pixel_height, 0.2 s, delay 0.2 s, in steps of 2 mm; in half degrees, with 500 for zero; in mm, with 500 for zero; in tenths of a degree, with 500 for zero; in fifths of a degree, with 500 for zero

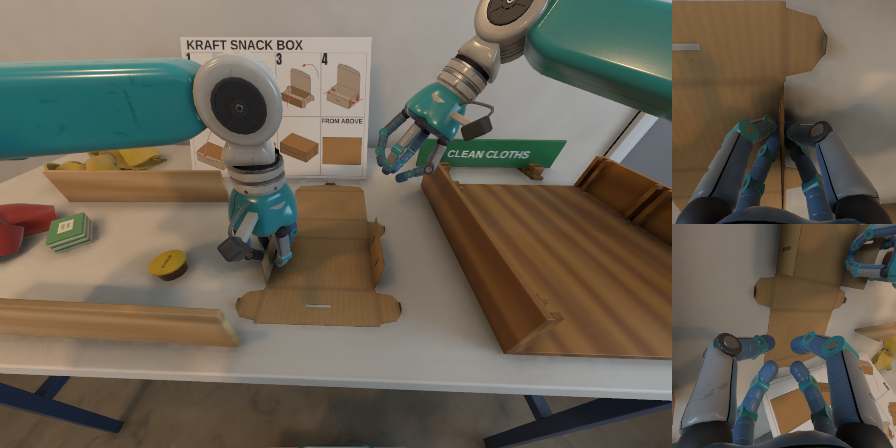R 92 169 346, -52 85 -4, -69 -40 60, 25, tips 0 -21 122, 18 0 121, 0 18 121, -17 0 121. L -95 256 229, -5 100 0, -73 -4 -68, 0, tips 0 5 122, 7 0 121, 0 -6 121, -6 0 122. Base. Head 0 40. Camera 1068, 0 64 77, 100 0 0

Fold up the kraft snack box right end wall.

R391160449508483504511t500496501i507500502m500507502r493500502 L273258403499500500500t499478483i475504481m497524482r525504482 B500500500
